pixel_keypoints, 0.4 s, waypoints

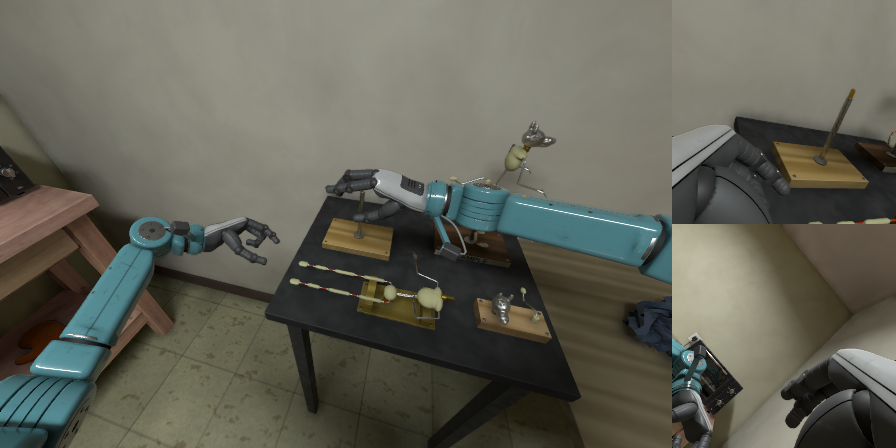R 27 -34 480, -74 28 61, -61 -67 -43, 56, tips 16 17 125, 21 100 126, 4 77 125. L -156 57 582, 84 52 15, -25 62 -74, 33, tips 16 -12 125, 15 -78 125, 6 -43 74. Base. Head -6 40. Camera 1379, 0 -77 -64

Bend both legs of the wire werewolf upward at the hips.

R557442547520503534496488524t499508500i500504499m500492500 L400519545439568550448547538t500495500i500501500m500500501 B500500500 E501500
